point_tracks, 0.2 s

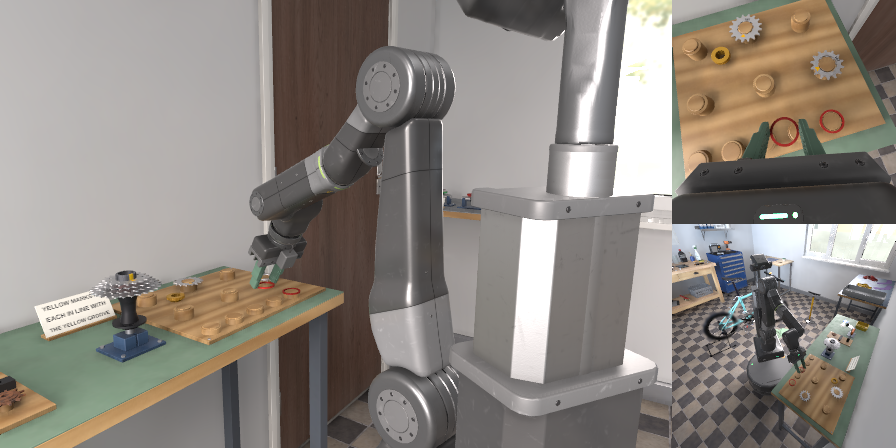R -157 122 1071, -38 76 54, 72 -13 69, 41. Base. Camera 381, 0 -98 -19
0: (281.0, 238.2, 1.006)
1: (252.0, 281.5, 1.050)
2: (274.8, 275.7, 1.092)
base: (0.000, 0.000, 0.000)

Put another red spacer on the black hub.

0: (263.5, 231.0, 0.972)
1: (236.0, 275.0, 1.020)
2: (256.3, 270.1, 1.055)
